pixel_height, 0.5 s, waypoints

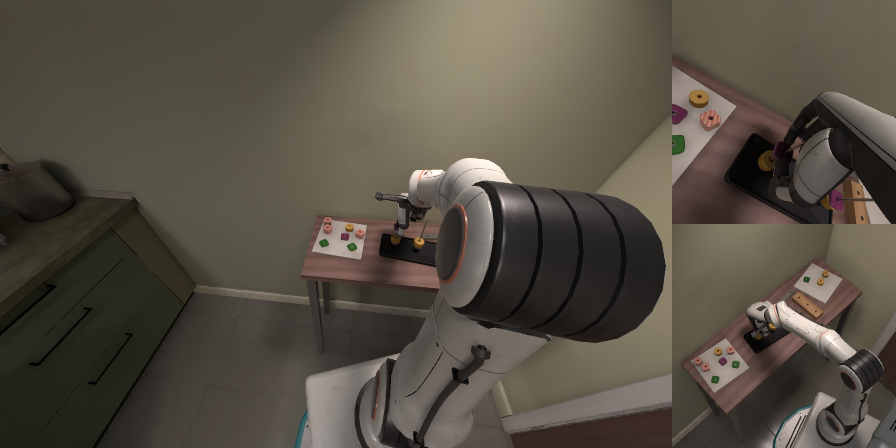R 233 578 586, -2 100 -5, 24 5 97, 14, tips 24 43 154, 24 92 156, 9 64 89, -15 61 80, -31 59 73. Base. Camera 683, 0 68 73, 100 0 0

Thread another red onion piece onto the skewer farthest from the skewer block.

R396237061500500500486t500504499i500496499m500500500r500500500l501500500
